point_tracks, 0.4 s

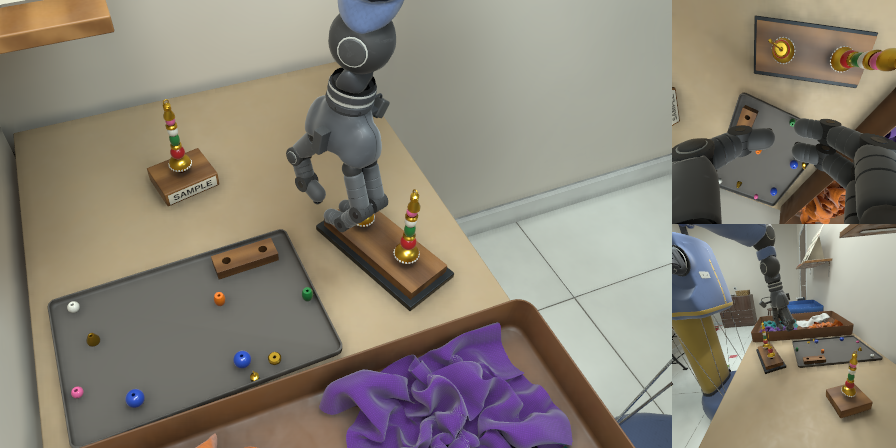R -12 -23 915, -16 71 69, 71 57 -42, 20, tips 0 -22 159, 15 20 160, -15 20 160. Base. Camera 820, 1 -66 -75
0: (340.4, 138.9, 0.832)
1: (316.6, 198.7, 0.923)
2: (336.5, 214.4, 0.906)
3: (0.000, -0.022, 0.159)
4: (0.015, 0.020, 0.160)
5: (-0.015, 0.020, 0.160)
base: (0.000, 0.000, 0.000)

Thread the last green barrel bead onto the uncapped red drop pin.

0: (325.4, 172.6, 0.840)
1: (307.6, 226.8, 0.935)
2: (320.6, 245.6, 0.913)
